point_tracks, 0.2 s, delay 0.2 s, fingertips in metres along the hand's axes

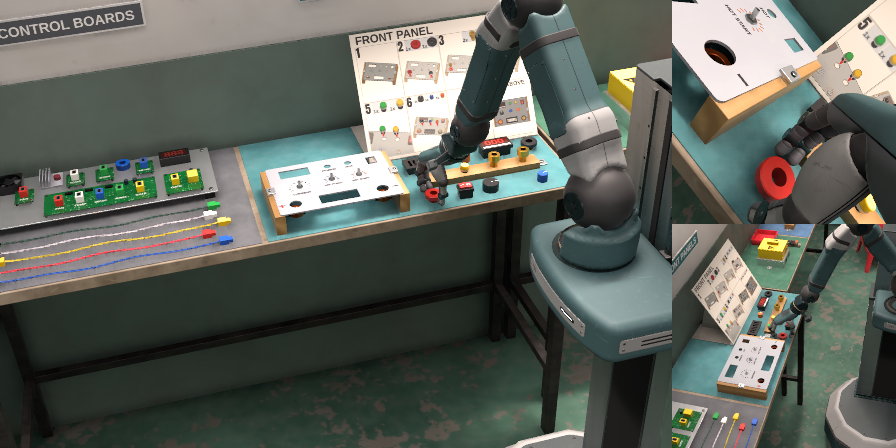R 212 -69 2038, 6 83 56, -46 -47 75, 49, tips 15 14 124, 21 79 125, 4 79 125. Base. Camera 1117, -6 -83 -56
0: (431.9, 143.6, 1.971)
1: (440.8, 198.9, 2.012)
2: (423.8, 184.6, 2.064)
3 thumb: (0.015, 0.014, 0.124)
4 index: (0.021, 0.079, 0.125)
5 middle: (0.004, 0.079, 0.125)
base: (0.000, 0.000, 0.000)

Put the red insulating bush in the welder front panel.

0: (431.9, 143.5, 1.971)
1: (439.2, 197.3, 2.016)
2: (425.3, 185.8, 2.059)
3 thumb: (0.015, 0.022, 0.124)
4 index: (0.021, 0.072, 0.125)
5 middle: (0.004, 0.073, 0.125)
